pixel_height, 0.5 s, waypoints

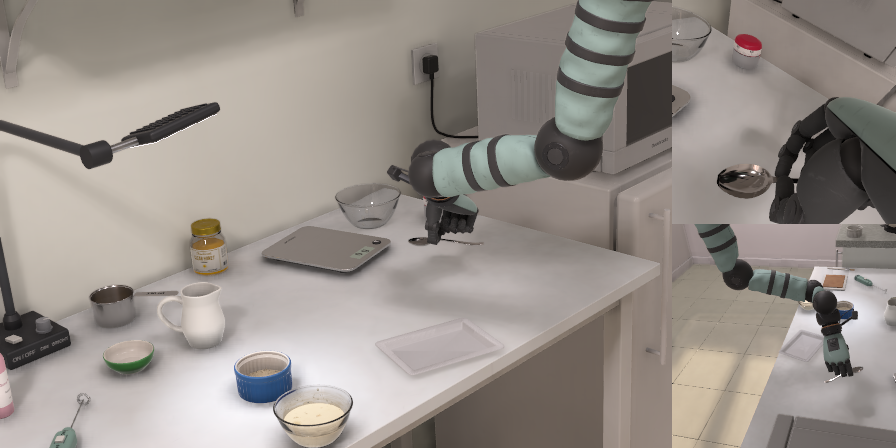R 128 786 1923, -21 97 14, 58 1 82, 0, tips 15 38 108, 21 50 110, 5 44 70, -11 41 62, -27 38 56. Camera 865, -3 36 93, 100 8 0

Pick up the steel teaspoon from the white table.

R436262038486501505501t501504499i500497498m500500500r500500500l500500500
